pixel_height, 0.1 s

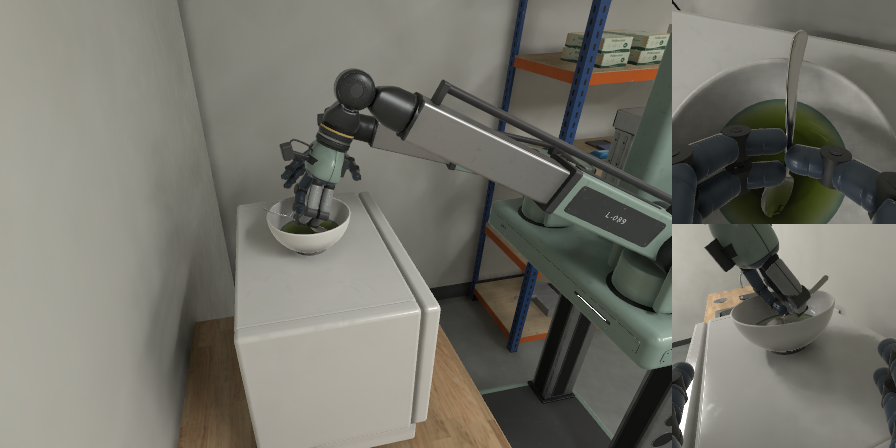R -42 350 794, -12 19 -97, -99 8 13, 126, tips 0 -75 146, 12 74 147, -12 74 147. L -76 367 639, -41 90 -16, -34 1 94, 0, tips 0 10 130, 12 -6 130, -12 -6 130. Camera 420, -2 51 86, 100 3 0

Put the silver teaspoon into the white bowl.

R320176070t500500500i500500500m500499500 L299221053t500501500i500500500m500499500
